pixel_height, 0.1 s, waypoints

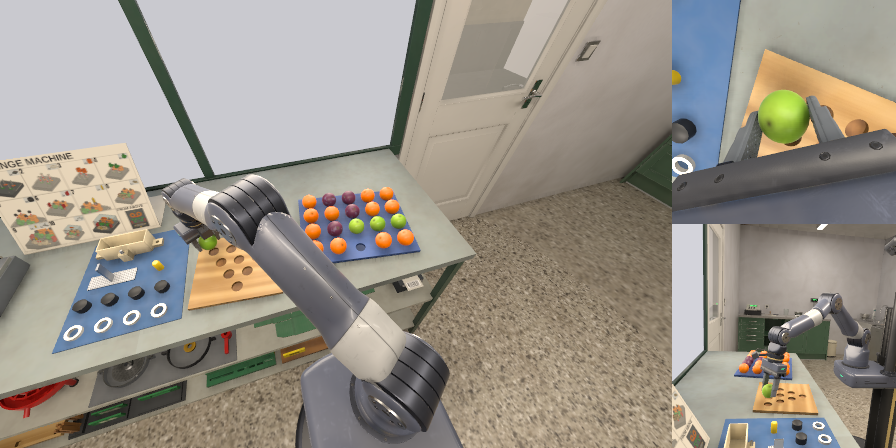R -411 635 485, -14 98 11, 65 1 76, 53. Base. Camera 703, 0 75 66, 100 0 0

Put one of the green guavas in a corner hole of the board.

R210245046500501500497 B500499500
